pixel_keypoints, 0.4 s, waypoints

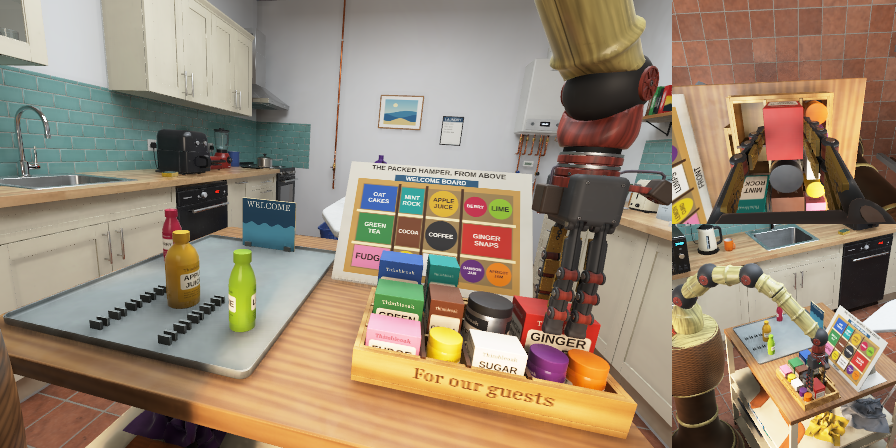R 293 113 430, -7 97 21, -23 19 -95, 56. Base. Camera 288, 7 -97 -22

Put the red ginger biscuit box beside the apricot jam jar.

R735500501701608516730655482 B500500500
